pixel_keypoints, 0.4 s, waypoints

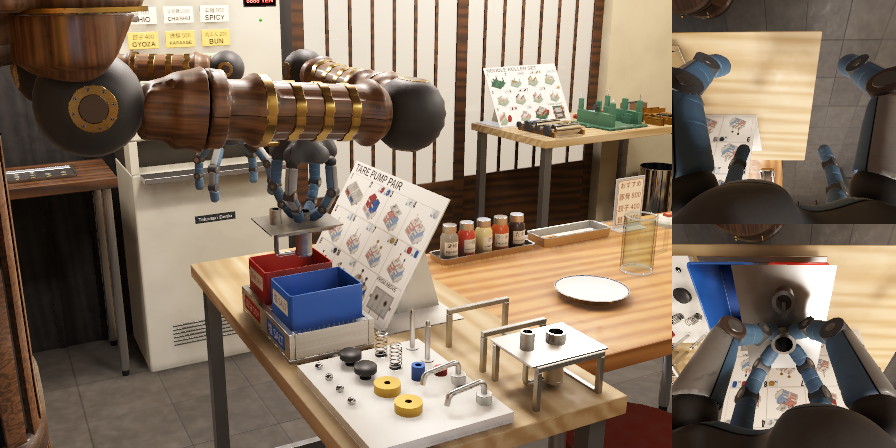R -66 -26 1556, -2 95 30, 35 -27 90, 26, tips 0 -23 178, 23 0 178, 0 23 178, -23 0 177. L -247 -94 1872, 3 96 28, -93 -7 35, 176, tips 0 98 179, 97 0 179, 0 -98 179, -98 0 179. Base. Camera 639, -2 -96 -29

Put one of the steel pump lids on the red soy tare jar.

R458425524455512529461505520t500520489i473500483m500470481r528500483 L396369500363438500436445499t500500500i500500500m501499500r500501500 B500500500
